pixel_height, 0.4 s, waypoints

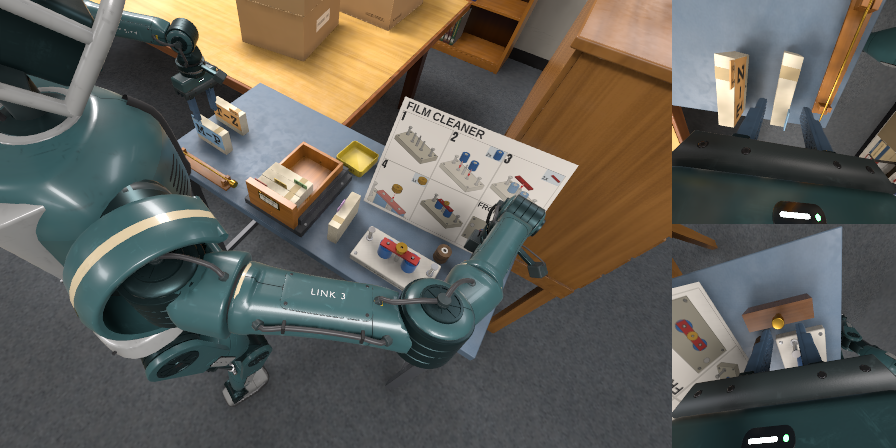R 349 659 320, -1 100 -2, -57 -3 -82, 33. L -330 645 795, 0 100 0, -59 0 -80, 48. Base. Camera 771, 6 83 55, 100 -7 0

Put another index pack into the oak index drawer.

R469270112 L210127063501498499492 B500500500
